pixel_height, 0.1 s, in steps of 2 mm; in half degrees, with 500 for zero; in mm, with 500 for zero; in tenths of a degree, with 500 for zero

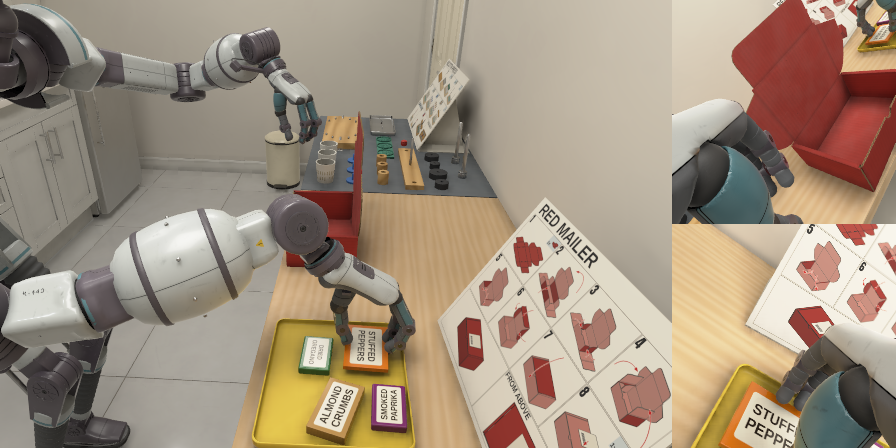R 69 560 646, 1 100 -1, 100 -1 -8, 51, tips 20 23 153, 30 93 155, 6 97 154. L -96 405 1259, 8 100 -6, -82 10 57, 30, tips 21 -33 153, 29 -83 155, 6 -83 155. Base. Camera 1460, 1 47 88, 100 -3 0

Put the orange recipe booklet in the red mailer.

R362311465500498500485t503525494i500483496m500493498 L295134528t500501500m500500500 B500500500
